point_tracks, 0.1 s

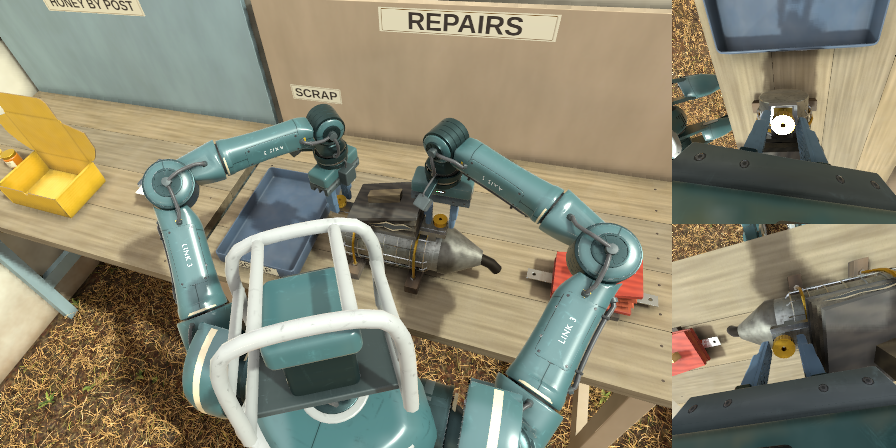R 215 -10 953, 13 64 76, -93 -19 32, 36. L 10 -53 1029, 15 65 75, 59 -66 45, 36. Base. Camera 921, -13 -64 -76
0: (442.4, 176.5, 0.862)
1: (453.3, 220.8, 0.944)
2: (426.1, 215.7, 0.962)
10: (331.3, 158.8, 0.939)
11: (346.9, 191.3, 1.042)
12: (332.0, 207.5, 1.016)
base: (0.000, 0.000, 0.000)

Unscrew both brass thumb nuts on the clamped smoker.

0: (442.5, 176.3, 0.863)
1: (449.9, 225.7, 0.937)
2: (429.6, 211.0, 0.969)
10: (331.6, 159.0, 0.939)
11: (351.0, 194.7, 1.033)
12: (328.0, 203.9, 1.025)
